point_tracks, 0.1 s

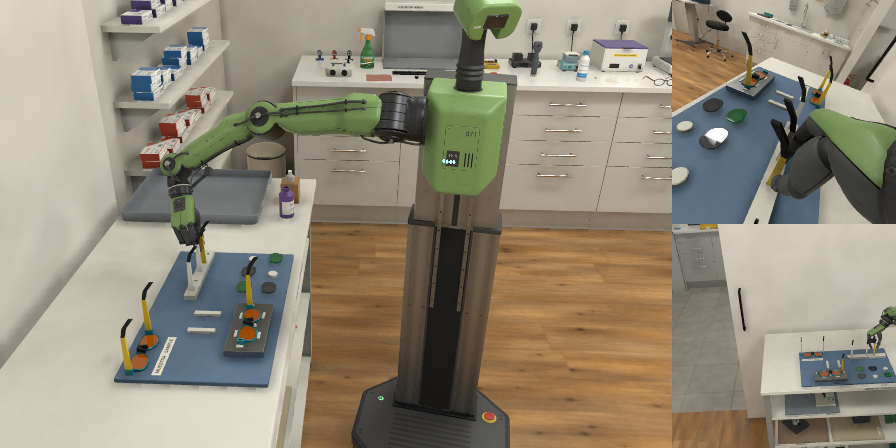R -370 56 1674, 28 85 44, -3 47 -88, 8, tips 15 30 125, 16 63 125, 6 43 74, -10 40 66. Base. Camera 915, 1 -89 -46
0: (181.7, 205.2, 1.621)
1: (200.0, 241.0, 1.687)
2: (197.7, 246.1, 1.662)
3: (0.015, 0.030, 0.125)
4: (0.016, 0.063, 0.125)
5: (0.006, 0.043, 0.074)
6: (-0.010, 0.040, 0.066)
base: (0.000, 0.000, 0.000)

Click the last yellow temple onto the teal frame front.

0: (182.8, 205.7, 1.623)
1: (201.7, 241.3, 1.688)
2: (199.4, 246.4, 1.663)
3: (0.015, 0.030, 0.124)
4: (0.016, 0.063, 0.126)
